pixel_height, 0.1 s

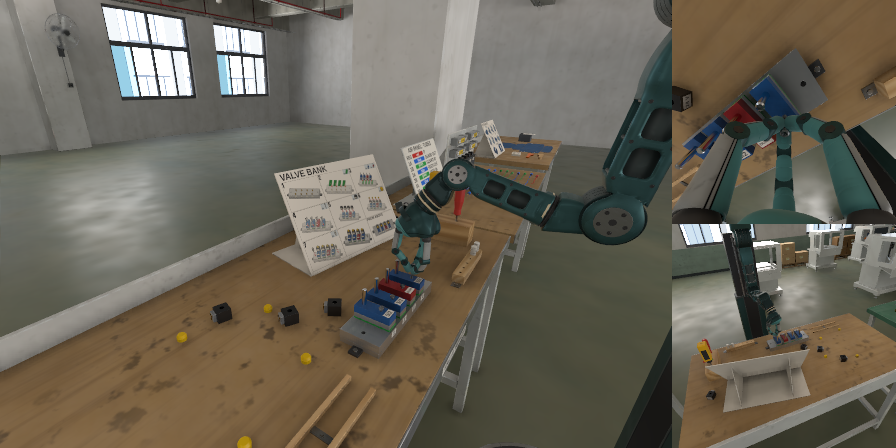R 185 401 709, -2 100 0, 98 2 -21, 0, tips 0 -7 151, 8 5 151, -7 4 150. Base. Camera 493, 0 38 93, 100 -1 0

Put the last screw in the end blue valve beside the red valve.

R411266092500500500499t501506497i493493495m507496496 B500500500
